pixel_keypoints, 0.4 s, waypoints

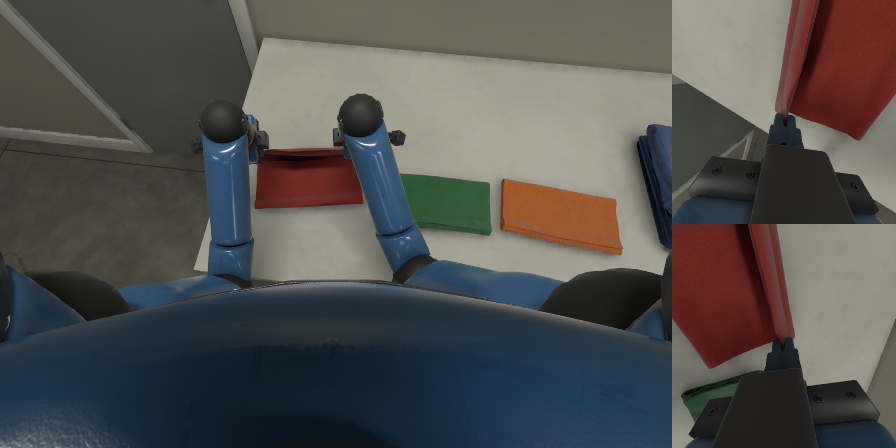R 38 -190 735, -2 -3 100, -5 -100 -3, 4. L -193 -179 726, -2 -3 100, 4 100 3, 4. Base. Head 0 69. Camera 1525, 0 -36 -93

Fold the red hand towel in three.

R519405498515416498515406496 L407413499421422498420411496 B500500500
